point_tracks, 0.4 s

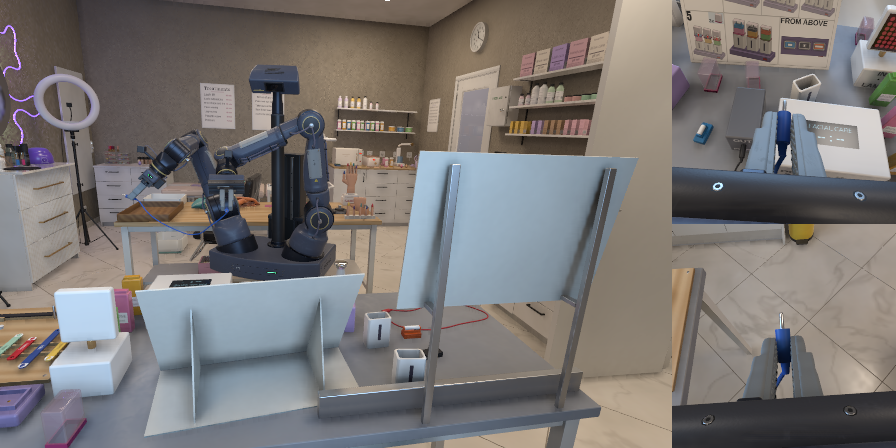R -717 -100 1305, -71 70 1, -23 -24 94, 11. L -336 -55 1136, 18 75 -63, -97 3 -25, 11. Base. Camera 545, 4 -97 -25
0: (155.8, 170.7, 1.304)
1: (130.5, 195.4, 1.291)
2: (133.0, 194.0, 1.320)
10: (225.8, 178.5, 1.211)
11: (220.4, 205.1, 1.132)
12: (231.0, 205.0, 1.140)
base: (0.000, 0.000, 0.000)

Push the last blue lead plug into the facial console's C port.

0: (156.4, 170.6, 1.304)
1: (131.5, 195.0, 1.295)
2: (133.1, 194.1, 1.314)
10: (226.5, 178.5, 1.211)
11: (222.9, 205.1, 1.133)
12: (229.7, 205.0, 1.138)
base: (0.007, -0.030, -0.022)
